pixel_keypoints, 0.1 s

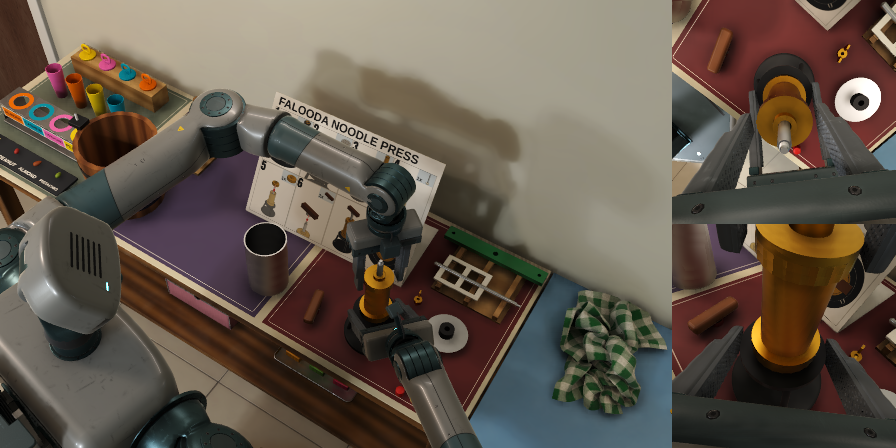R 81 178 1571, -24 -26 94, 96 -20 19, 90. L 83 104 1480, -2 62 78, 96 -21 19, 70. Base. Camera 2198, 2 -63 -78

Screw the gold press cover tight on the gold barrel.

R556661500515636501562619500 L546522500558573498526584501 B500500500
